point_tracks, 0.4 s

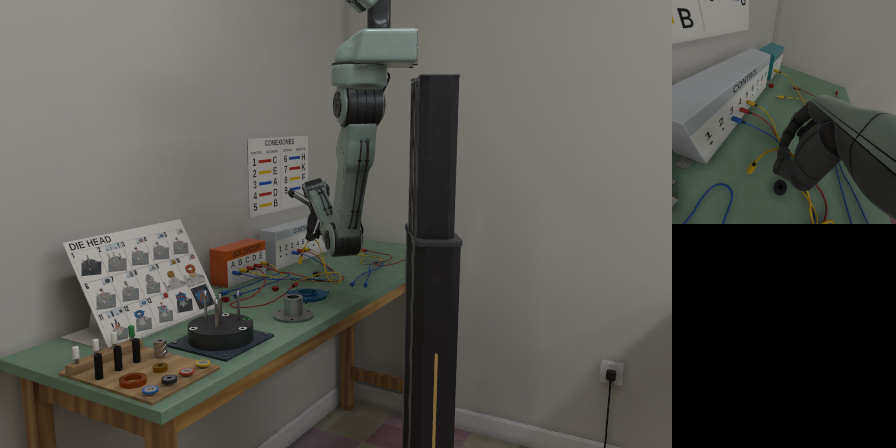R -85 63 2275, -28 90 34, 54 -15 83, 0, tips 23 45 129, 27 62 131, 8 54 75, -14 51 67. Base. Camera 586, 0 -98 -18
0: (321.1, 210.9, 2.234)
1: (310.7, 240.4, 2.267)
2: (313.8, 239.5, 2.283)
3: (0.023, 0.045, 0.129)
4: (0.027, 0.062, 0.131)
5: (0.008, 0.054, 0.075)
6: (-0.014, 0.051, 0.067)
base: (0.000, 0.000, 0.000)

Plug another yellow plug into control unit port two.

0: (319.3, 216.2, 2.252)
1: (309.4, 245.2, 2.288)
2: (312.8, 244.3, 2.304)
3: (0.023, 0.053, 0.125)
4: (0.027, 0.054, 0.126)
5: (0.008, 0.054, 0.076)
